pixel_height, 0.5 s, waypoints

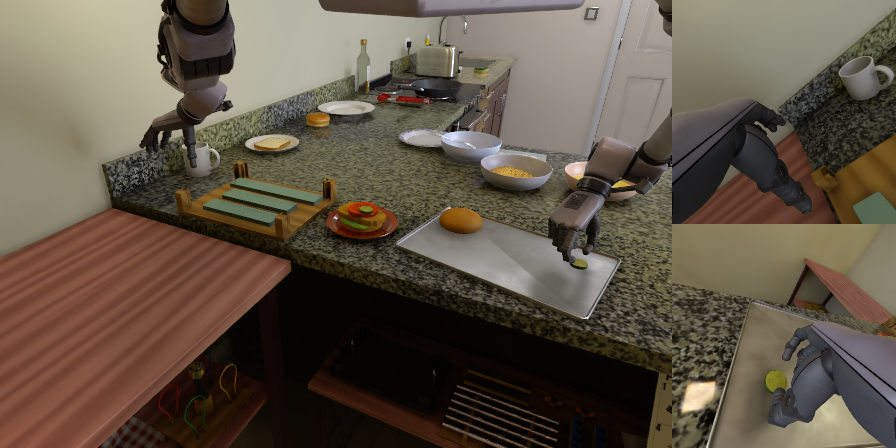R 503 510 794, 10 98 -16, -89 1 -47, 25, tips 15 19 109, 23 74 109, 5 44 74, -11 40 66, -27 38 60. L -404 367 1066, -21 97 8, 84 22 -49, 96, tips 15 12 123, 26 -105 124, 5 -106 125, -16 -106 122, -40 -102 103. Base. Camera 530, 0 47 88, 100 1 0

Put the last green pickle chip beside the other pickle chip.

R575266001498500502499t500500500i500499500m500500500r500500500l500500500 L175154163
